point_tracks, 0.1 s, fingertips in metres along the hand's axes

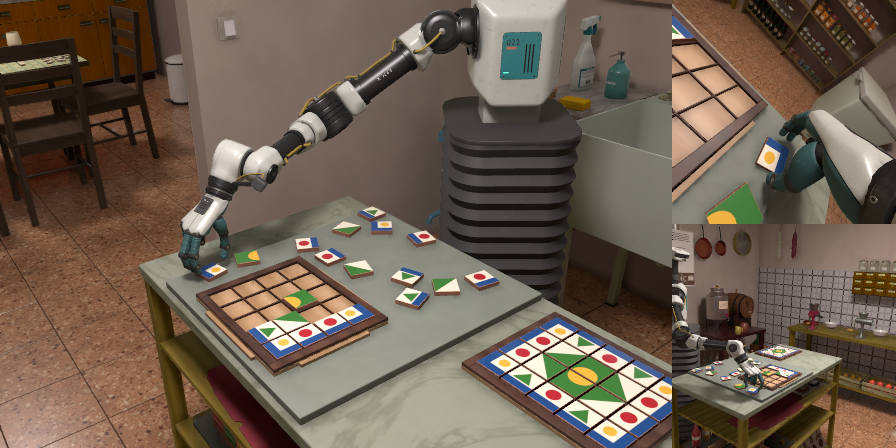R -270 78 1435, 3 90 44, -66 35 -66, 61, tips 16 9 124, 24 85 125, 6 84 125, -10 40 66, -21 39 60. Base. Camera 751, -3 -89 -45
0: (201.8, 208.6, 1.382)
1: (223.2, 252.2, 1.462)
2: (193.5, 266.9, 1.409)
3 thumb: (0.016, 0.009, 0.124)
4 index: (0.024, 0.085, 0.125)
5 middle: (0.006, 0.084, 0.125)
6 ring: (-0.010, 0.040, 0.066)
7 little: (-0.021, 0.039, 0.060)
base: (0.000, 0.000, 0.000)

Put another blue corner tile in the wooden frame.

0: (202.7, 213.3, 1.387)
1: (224.1, 256.5, 1.467)
2: (194.3, 271.4, 1.414)
3 thumb: (0.016, 0.008, 0.124)
